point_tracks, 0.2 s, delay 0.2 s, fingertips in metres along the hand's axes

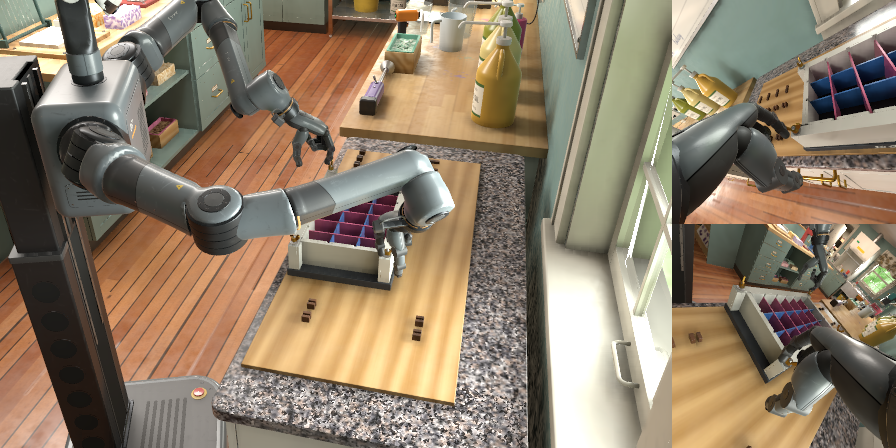R 110 68 1280, -1 84 55, -28 -53 80, 36, tips 17 8 124, 26 79 124, 6 44 75, -13 40 66. L -55 -164 1630, 1 83 56, -96 16 -23, 37, tips 17 -8 123, 26 -79 125, 6 -44 75, -13 -40 67. Base. Camera 874, 0 -84 -55
0: (394.0, 205.9, 1.215)
1: (395.3, 265.5, 1.258)
2: (385.5, 249.4, 1.303)
3 thumb: (0.017, 0.008, 0.124)
4 index: (0.026, 0.079, 0.124)
5 middle: (0.006, 0.044, 0.075)
6 ring: (-0.013, 0.040, 0.066)
10: (311.9, 114.4, 1.563)
11: (302.3, 159.8, 1.624)
12: (323.9, 156.7, 1.637)
13 thumb: (0.017, -0.008, 0.123)
14 index: (0.026, -0.079, 0.125)
15 middle: (0.006, -0.044, 0.075)
16 ring: (-0.013, -0.040, 0.067)
base: (0.000, 0.000, 0.000)

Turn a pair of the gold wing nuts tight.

0: (395.6, 201.4, 1.230)
1: (397.1, 261.0, 1.271)
2: (386.6, 244.1, 1.319)
3 thumb: (0.017, 0.009, 0.124)
4 index: (0.028, 0.086, 0.125)
5 middle: (0.006, 0.044, 0.076)
6 ring: (-0.013, 0.039, 0.067)
10: (318.1, 116.7, 1.553)
11: (307.3, 162.4, 1.613)
12: (330.6, 158.9, 1.627)
14 index: (0.027, -0.087, 0.125)
base: (0.000, 0.000, 0.001)
